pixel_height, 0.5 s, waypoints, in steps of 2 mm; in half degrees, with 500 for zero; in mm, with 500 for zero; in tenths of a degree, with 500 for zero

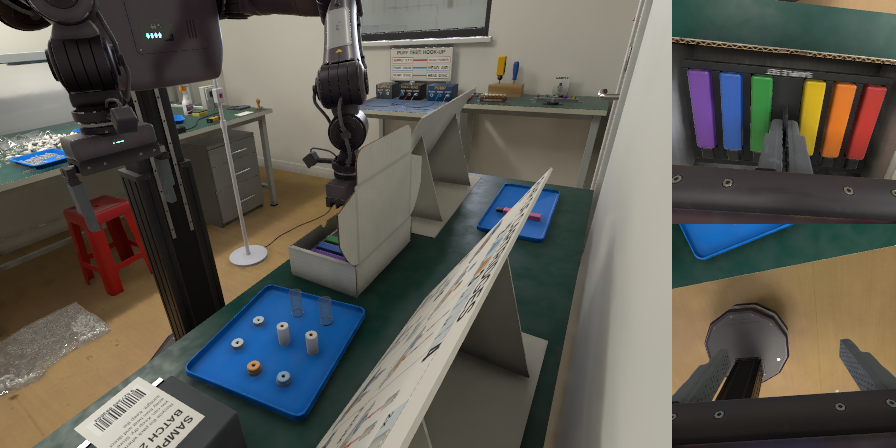R -328 229 538, 0 100 0, -63 0 -78, 110. L 14 370 687, 0 100 1, 55 -1 83, 3. Base. Camera 1232, -3 46 89, 100 6 0

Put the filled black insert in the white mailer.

R132207502500500500500 L349243419500500500497 B500500500
